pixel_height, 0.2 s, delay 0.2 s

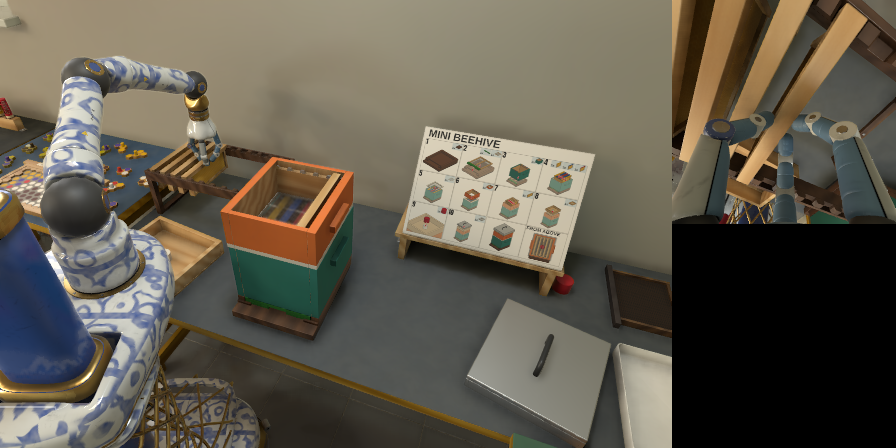R -420 708 1233, -4 100 3, 93 5 -36, 20, tips 0 -21 146, 13 10 145, -13 10 145. Base. Camera 884, 0 62 78, 100 0 0

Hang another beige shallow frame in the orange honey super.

R204151203499500501485t500510496i497493498m503493498
